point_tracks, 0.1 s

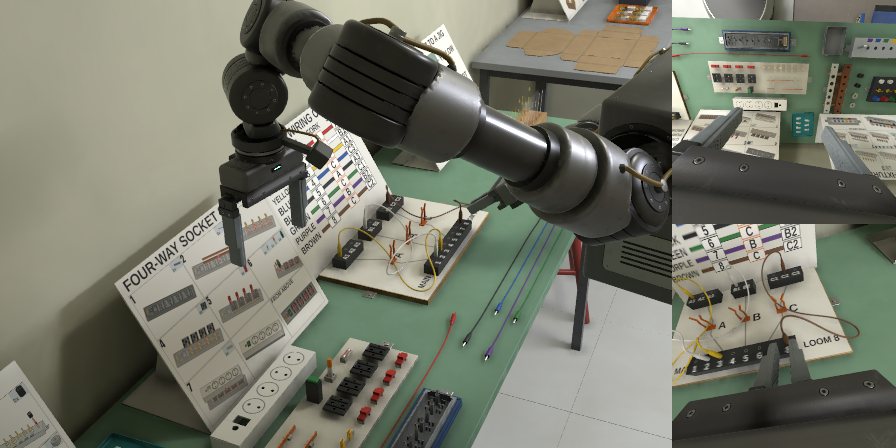R 311 -40 1905, -65 42 63, 45 -45 77, 15. L -89 16 1139, 5 87 49, -62 41 -67, 110. Base. Camera 998, -5 -87 -49
0: (516.9, 180.6, 1.829)
1: (471.9, 208.3, 1.891)
2: (477.0, 201.5, 1.918)
10: (260.1, 153.2, 1.080)
11: (234.1, 256.6, 1.095)
12: (299.8, 215.5, 1.182)
base: (0.000, 0.000, 0.000)

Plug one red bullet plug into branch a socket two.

0: (520.9, 171.0, 1.799)
1: (476.0, 200.1, 1.863)
2: (481.8, 193.8, 1.890)
10: (259.9, 153.4, 1.080)
11: (234.0, 256.8, 1.095)
12: (299.7, 215.7, 1.182)
